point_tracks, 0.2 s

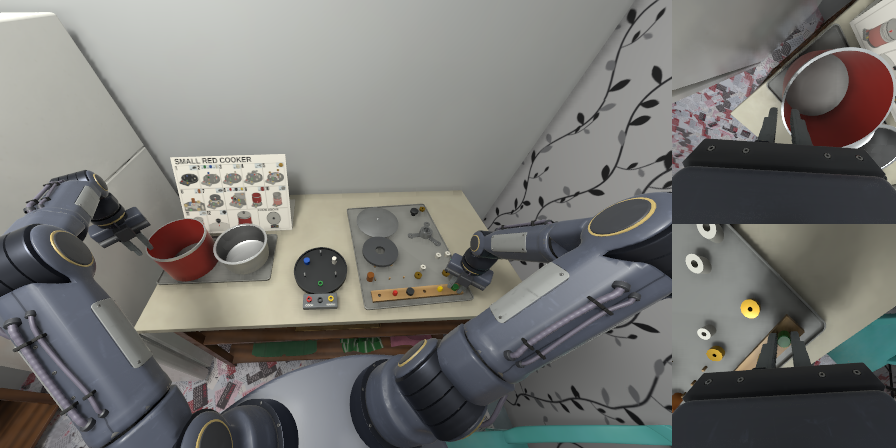R 389 204 729, 0 68 73, 80 45 -41, 19. L -574 72 667, 0 68 73, 67 -54 51, 18. Base. Head -14 47. Camera 1506, 0 -68 -74
0: (470.9, 265.8, 0.641)
1: (448.4, 282.3, 0.737)
2: (460.6, 289.1, 0.721)
10: (112.9, 219.3, 0.579)
11: (149.2, 243.5, 0.677)
12: (135.0, 251.2, 0.657)
base: (0.000, 0.000, 0.000)
head: (-0.251, 0.825)

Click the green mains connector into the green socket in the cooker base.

0: (471.0, 265.8, 0.641)
1: (451.3, 283.9, 0.734)
2: (457.7, 287.4, 0.725)
